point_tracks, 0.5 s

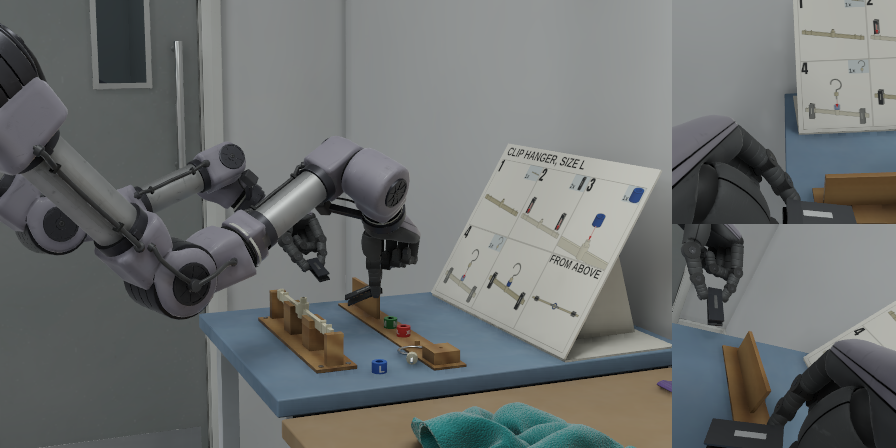R 66 93 1570, -3 94 33, 28 -31 91, 5, tips 15 31 125, 21 59 126, 5 44 68, -12 41 60, -27 38 55. L -42 65 1762, 38 89 -26, -80 18 -57, 5, tips 15 -32 124, 22 -60 125, 5 -44 69, -11 -40 61, -27 -38 55. Base. Camera 1263, 0 -98 -17
0: (381.4, 209.1, 1.531)
1: (375.8, 286.4, 1.559)
2: (379.8, 280.5, 1.582)
3: (0.015, 0.031, 0.125)
4: (0.021, 0.059, 0.126)
5: (0.005, 0.044, 0.068)
6: (-0.012, 0.041, 0.060)
7: (-0.027, 0.038, 0.055)
10: (284.7, 199.5, 1.793)
11: (304.7, 262.5, 1.755)
12: (316.4, 259.5, 1.769)
13: (0.015, -0.032, 0.124)
14: (0.022, -0.060, 0.125)
15: (0.005, -0.044, 0.069)
16: (-0.011, -0.040, 0.061)
17: (-0.027, -0.038, 0.055)
base: (0.000, 0.000, 0.000)

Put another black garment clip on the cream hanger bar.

0: (353.2, 188.8, 1.504)
1: (393.8, 248.6, 1.556)
2: (391.2, 241.7, 1.573)
3: (0.016, 0.035, 0.124)
4: (0.021, 0.054, 0.125)
5: (0.005, 0.044, 0.069)
6: (-0.011, 0.041, 0.060)
10: (293.3, 164.1, 1.731)
11: (313.0, 232.5, 1.739)
12: (324.0, 228.3, 1.738)
13: (0.016, -0.036, 0.123)
14: (0.022, -0.055, 0.124)
16: (-0.011, -0.041, 0.061)
17: (-0.027, -0.039, 0.055)
